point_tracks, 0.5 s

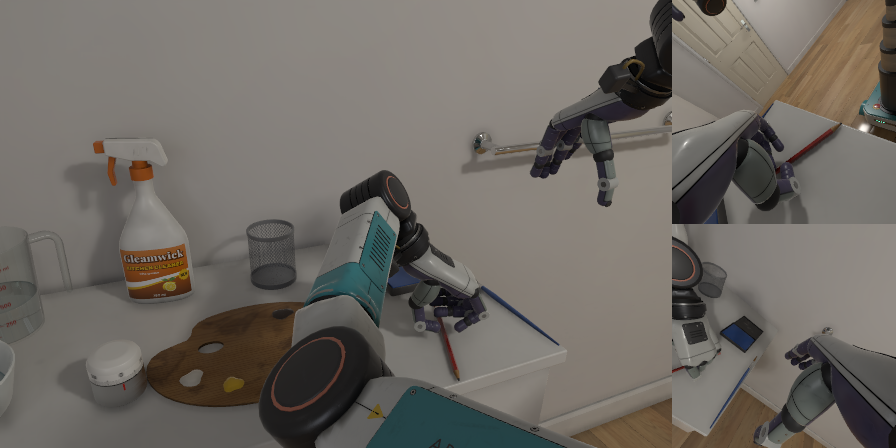R 312 -56 653, 1 92 40, -36 -37 86, 93, tips 15 -10 122, 21 103 119, 4 105 123, -13 105 119, -28 101 98. L 159 156 701, 1 92 40, -100 0 2, 5, tips 17 -30 104, 18 -64 105, 7 -36 87, -8 -31 78, -19 -32 71. Camera 435, -1 -92 -40
0: (585.0, 89.0, 0.605)
1: (603.1, 194.2, 0.604)
2: (537.6, 169.5, 0.701)
3: (0.015, -0.010, 0.122)
4: (0.021, 0.103, 0.119)
5: (0.004, 0.105, 0.123)
6: (-0.013, 0.105, 0.119)
7: (-0.028, 0.101, 0.098)
10: (452.4, 257.4, 0.653)
11: (436.7, 331.4, 0.701)
12: (454.0, 331.4, 0.701)
13: (0.017, -0.030, 0.104)
14: (0.018, -0.064, 0.105)
15: (0.007, -0.036, 0.087)
16: (-0.008, -0.031, 0.078)
17: (-0.019, -0.032, 0.071)

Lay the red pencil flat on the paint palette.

0: (585.0, 89.0, 0.605)
1: (603.0, 194.3, 0.605)
2: (537.6, 169.5, 0.702)
10: (451.1, 269.3, 0.661)
11: (435.4, 341.7, 0.709)
12: (452.9, 341.8, 0.708)
14: (0.017, -0.066, 0.105)
16: (-0.009, -0.032, 0.078)
17: (-0.017, -0.032, 0.071)
